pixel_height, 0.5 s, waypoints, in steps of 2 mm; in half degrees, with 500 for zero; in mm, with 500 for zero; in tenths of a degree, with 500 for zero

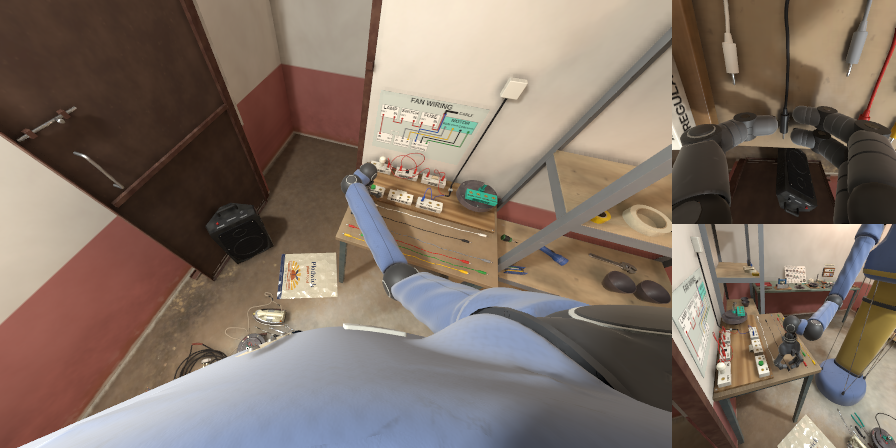R 116 940 687, -7 100 1, -34 -1 -94, 16, tips 0 -19 158, 15 19 159, -15 19 160. Base. Camera 1735, 0 85 53, 100 0 0

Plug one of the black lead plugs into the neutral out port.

R357209393501501499501t500499501i500500501m500500501 B500500500
